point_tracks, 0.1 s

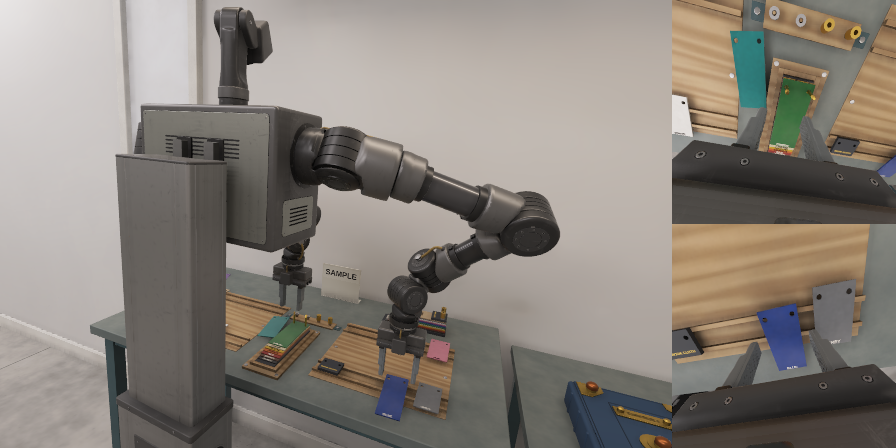R 151 368 871, -7 98 21, 94 14 -31, 68. L -138 245 1084, -7 98 21, 92 14 -37, 47. Base. Camera 1437, 7 -98 -21
0: (401.8, 327.8, 0.846)
1: (378.8, 367.5, 0.885)
2: (414.4, 377.2, 0.857)
10: (291.8, 265.7, 1.059)
11: (299.8, 305.5, 1.072)
12: (280.6, 300.5, 1.096)
base: (0.000, 0.000, 0.000)

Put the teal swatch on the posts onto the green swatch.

0: (401.5, 327.5, 0.847)
1: (378.6, 367.3, 0.885)
2: (414.1, 376.9, 0.858)
10: (286.0, 261.5, 1.103)
11: (296.8, 300.0, 1.116)
12: (272.2, 294.9, 1.140)
